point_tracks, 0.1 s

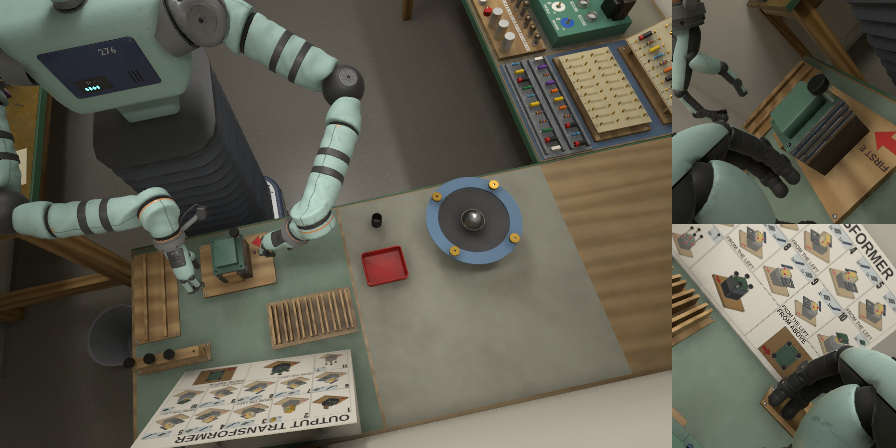R -325 120 981, 5 36 93, 20 91 -36, 33, tips 13 17 104, 20 62 106, 5 62 106. L -131 60 996, 6 37 93, 98 -21 2, 29, tips 13 -19 104, 20 -60 105, 5 -60 105. Base. Camera 1097, -7 -37 -93
0: (175.5, 259.9, 0.869)
1: (195.4, 263.4, 0.990)
2: (197.3, 285.0, 0.971)
3: (0.013, 0.017, 0.104)
4: (0.020, 0.062, 0.106)
5: (0.005, 0.062, 0.106)
10: (269.4, 230.4, 0.885)
11: (289.8, 246.0, 0.997)
12: (269.8, 250.4, 0.996)
13: (0.013, -0.019, 0.104)
14: (0.020, -0.060, 0.105)
15: (0.005, -0.060, 0.105)
base: (0.000, 0.000, 0.000)

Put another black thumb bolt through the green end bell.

0: (160.7, 280.5, 0.855)
1: (182.7, 281.6, 0.976)
2: (184.4, 304.2, 0.957)
4: (0.020, 0.063, 0.106)
5: (0.005, 0.063, 0.105)
10: (269.6, 230.2, 0.885)
11: (290.4, 245.8, 0.997)
12: (269.6, 250.3, 0.996)
13: (0.013, -0.018, 0.104)
14: (0.020, -0.061, 0.105)
